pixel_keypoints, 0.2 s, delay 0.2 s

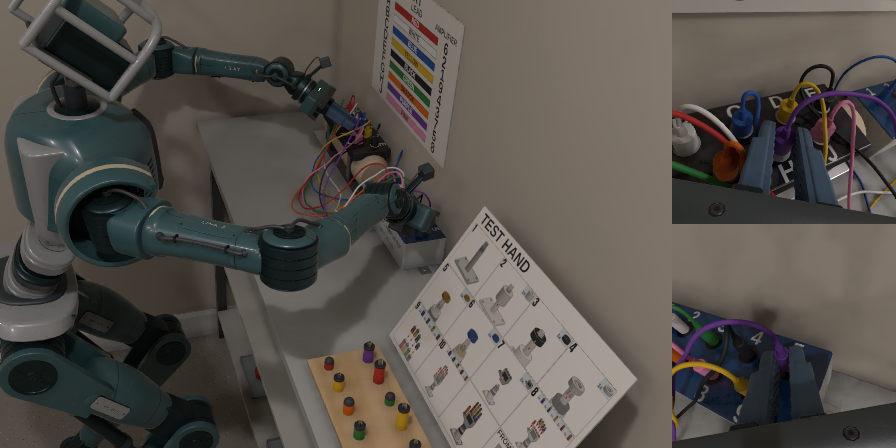R 183 -9 1549, 47 17 86, 77 39 -50, 10. L 35 -243 1832, 81 57 10, -26 51 -82, 16. Base. Camera 951, 5 -83 -56

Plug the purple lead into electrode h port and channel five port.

R565487509582504507590510510 L474314506512364511514359504 B500500500
